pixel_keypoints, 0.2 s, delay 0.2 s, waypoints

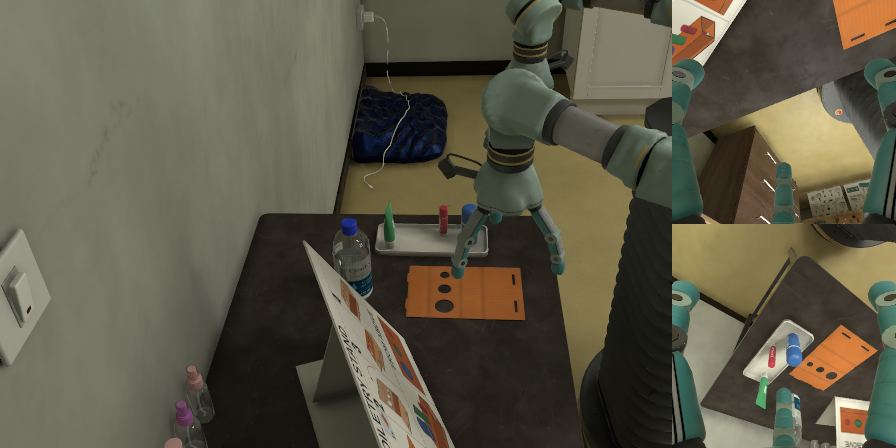R 358 -180 1466, 8 79 60, -4 61 -79, 142, tips 0 -82 147, 71 41 147, -71 41 147. L 239 36 1099, 8 79 61, 2 -61 79, 141, tips 0 79 147, 68 -39 147, -68 -39 147. Base. Camera 978, -8 -79 -60

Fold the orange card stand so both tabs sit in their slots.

R690273500679327500692392500 L664452512636505501678590537t500485500i483509500m517510500 B499500500
